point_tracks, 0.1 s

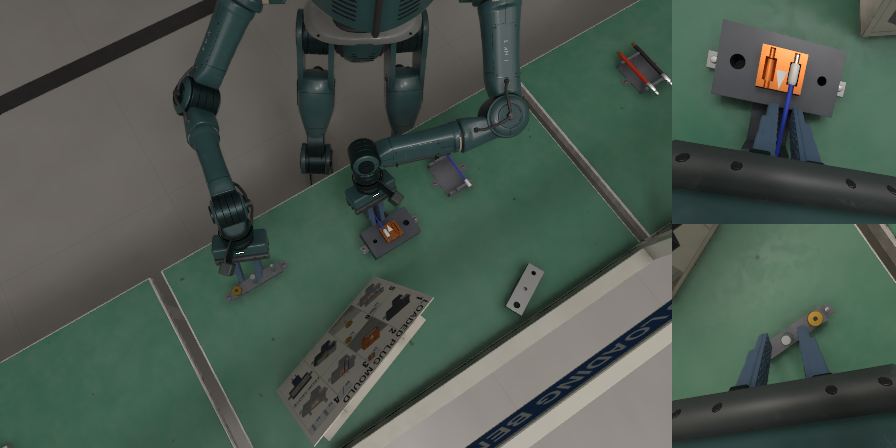R -192 112 1033, 5 67 74, -99 14 -5, 31. L 99 -16 1139, 20 60 77, -85 49 -17, 14. Base. Camera 1117, 1 -29 -96
0: (237.7, 238.4, 0.944)
1: (260.3, 271.5, 1.034)
2: (237.6, 274.7, 1.032)
10: (368.4, 183.8, 1.046)
11: (369.4, 219.9, 1.136)
12: (381.2, 213.0, 1.142)
base: (0.000, 0.000, 0.000)

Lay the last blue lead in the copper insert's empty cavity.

10: (368.8, 181.8, 1.036)
11: (369.8, 218.4, 1.126)
12: (381.7, 211.4, 1.132)
